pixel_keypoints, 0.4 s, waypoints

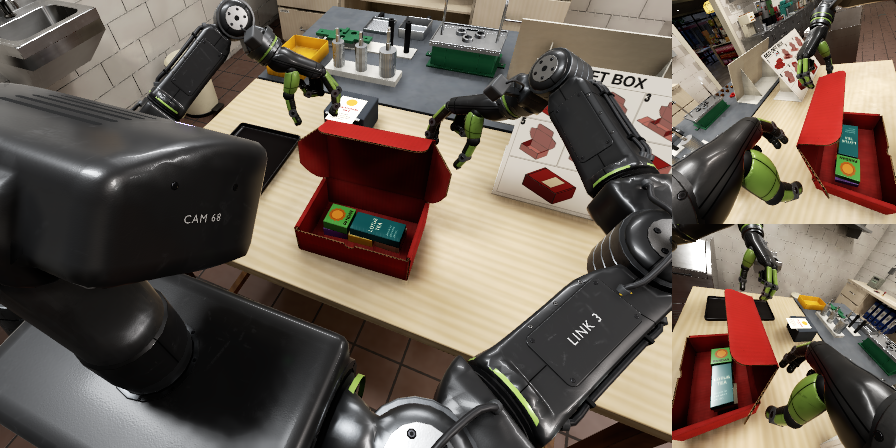R 207 -140 740, -26 71 65, -49 -68 55, 60, tips 15 9 125, 24 84 126, 6 84 125, -10 41 66, -22 39 59. L -42 -224 801, 19 83 53, -95 29 -13, 60, tips 15 -10 124, 23 -84 125, 6 -84 125, -10 -40 66, -22 -39 59. Base. Camera 1549, -5 -63 -77

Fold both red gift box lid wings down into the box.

R632320527617424524589385526t500500500i500500500r500500500l500500500 L471279539465373537503357537t500500500i500500500m500500500r500500499l500500500 B500500500
